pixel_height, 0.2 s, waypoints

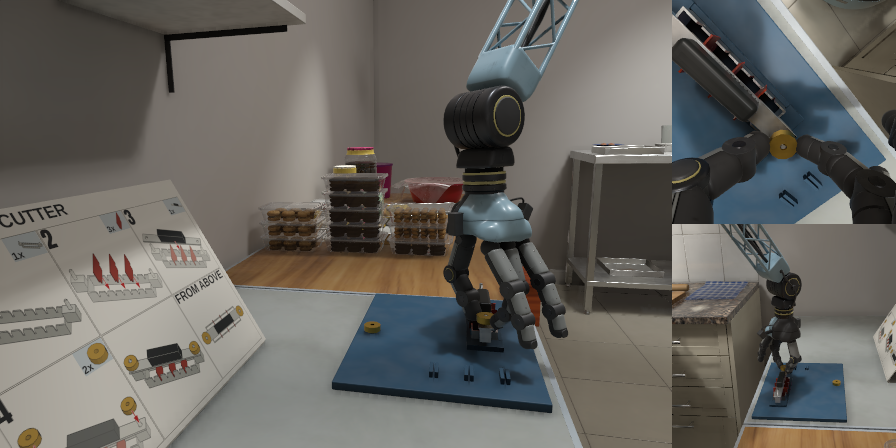R 214 264 674, 3 100 -5, 51 -6 -86, 22, tips 0 -25 175, 30 96 176, 0 21 177, -30 95 176. Camera 334, 0 19 98, 100 2 0

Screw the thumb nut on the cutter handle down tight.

R485310070500420500504t500498500i500502500m500502500r500500500
